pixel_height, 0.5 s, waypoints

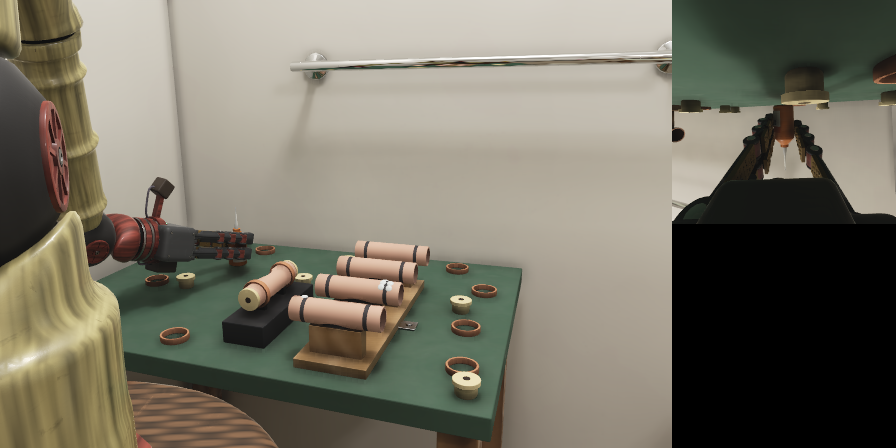R -182 284 951, 58 28 77, -80 1 60, 30. Camera 336, -1 26 97, 100 2 0

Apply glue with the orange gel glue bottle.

R254222097459531541498
